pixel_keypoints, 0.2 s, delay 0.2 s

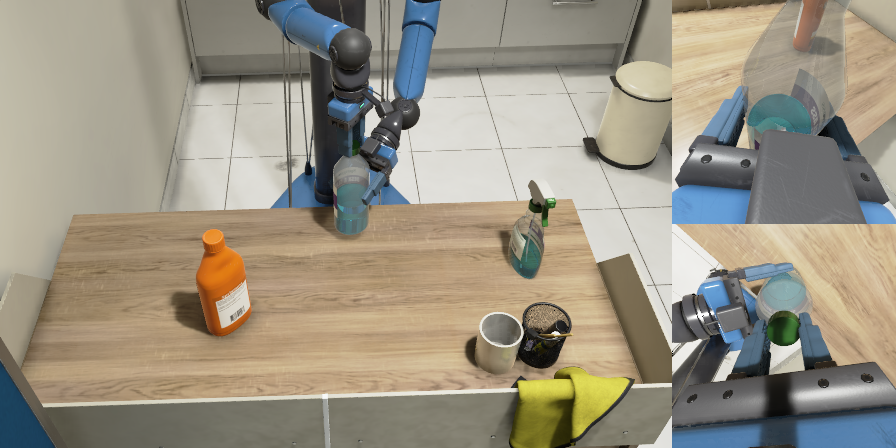R 32 -164 1446, 2 70 71, -55 60 -58, 34. L 31 -74 1532, -55 79 -27, -81 -41 43, 78. Camera 1169, -2 -70 -71

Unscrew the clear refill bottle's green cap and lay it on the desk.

R514307500513376494515384506 L546388496497433501529461499
